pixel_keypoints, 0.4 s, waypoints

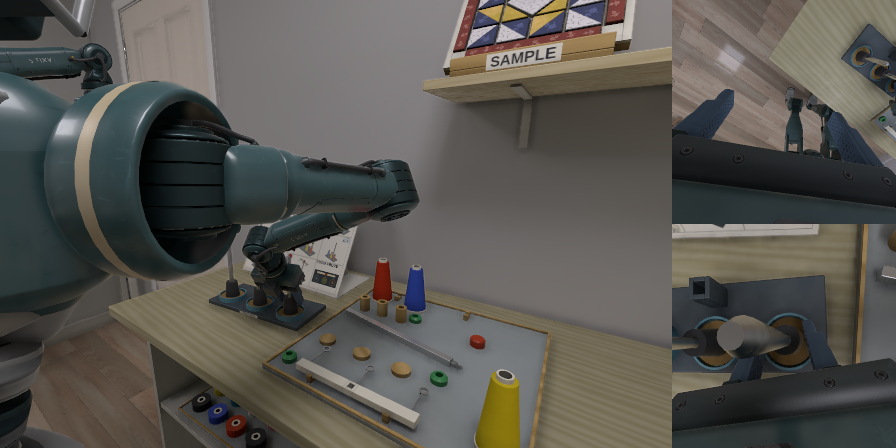R -116 187 819, 20 70 69, 94 7 -34, 43. L -581 -193 828, 1 98 22, 98 3 -19, 110. Base. Camera 1217, -1 -98 -22

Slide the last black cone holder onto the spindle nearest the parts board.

R438554494 L265311500 B500500500
